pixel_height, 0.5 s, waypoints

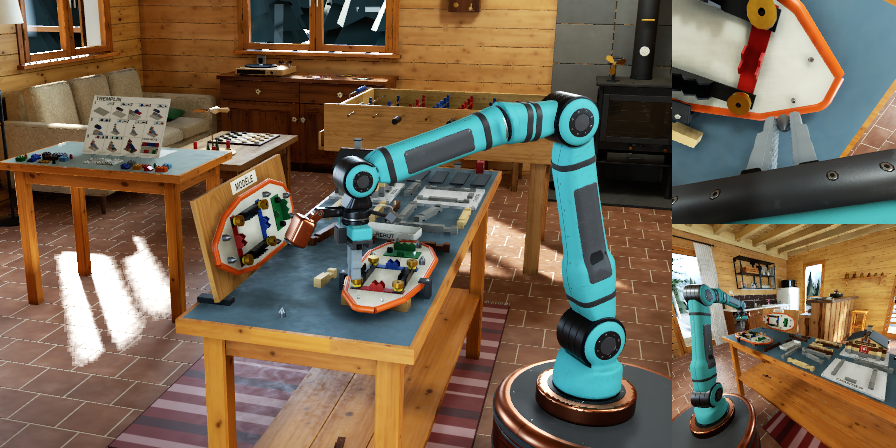R 43 640 1768, -1 100 0, 29 0 -96, 15. Base. Camera 735, 0 28 96, 100 0 0

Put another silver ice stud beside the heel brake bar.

R358277086500501500485 B500500500
